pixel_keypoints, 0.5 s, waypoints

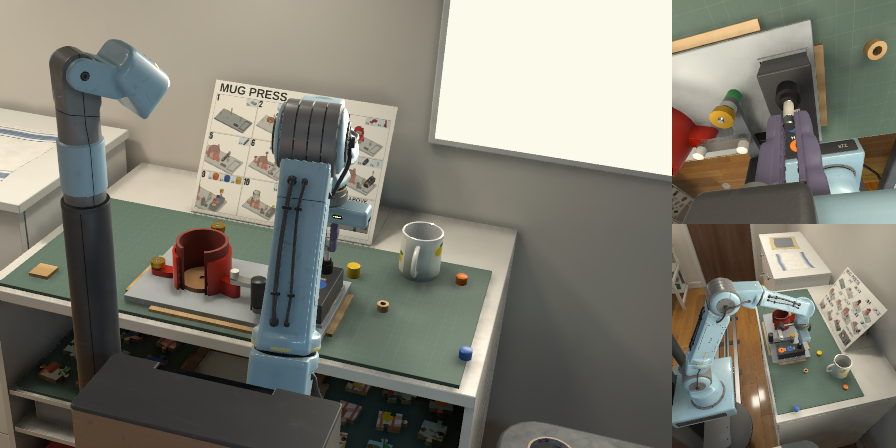R -19 35 1608, -6 88 47, 96 18 -23, 9. Base. Camera 1762, 5 -89 -46

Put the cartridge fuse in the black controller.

R491452505483538505493541506 B500500500
